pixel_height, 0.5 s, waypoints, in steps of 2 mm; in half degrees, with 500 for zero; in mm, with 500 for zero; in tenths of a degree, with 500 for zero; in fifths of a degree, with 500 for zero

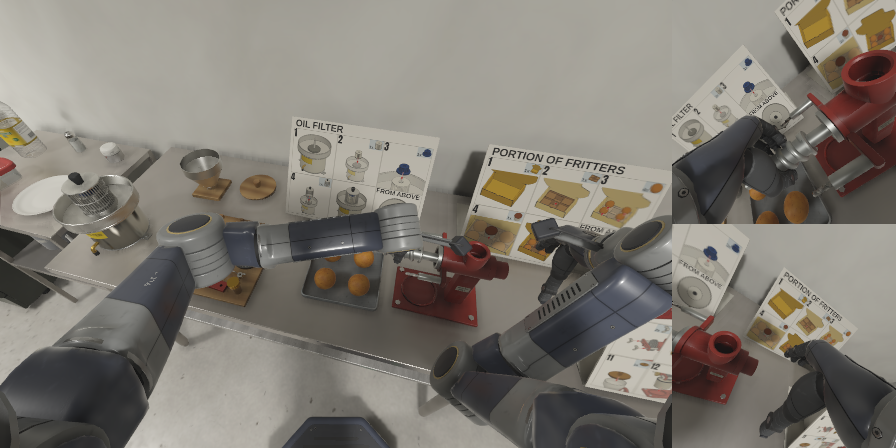R 379 455 270, 0 100 0, 42 0 91, 96, tips 15 -12 123, 21 106 124, 4 106 125, -13 107 122, -28 104 102. L 145 540 373, 1 100 0, -31 0 -95, 28, tips 15 -24 124, 21 -67 125, 5 -67 125, -13 -68 122, -28 -68 109. Base. Head 0 50. Camera 1525, 0 77 64, 100 0 0

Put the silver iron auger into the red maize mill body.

R544269535 L424255493500500500485t499465486i500519494m500509497r501506499l500503499 B500500500
